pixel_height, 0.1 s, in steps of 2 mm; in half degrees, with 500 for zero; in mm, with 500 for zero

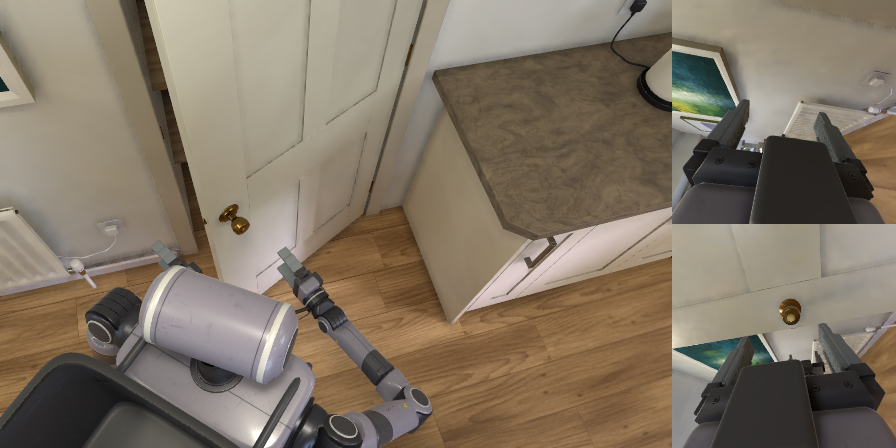R -18 1336 588, -64 -1 77, -1 100 0, 94. L -349 1370 607, -73 0 68, -1 100 0, 94. Camera 2166, 8 88 47, 100 -9 0

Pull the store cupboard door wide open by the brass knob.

R270253413500496500500 L142254396500502500500
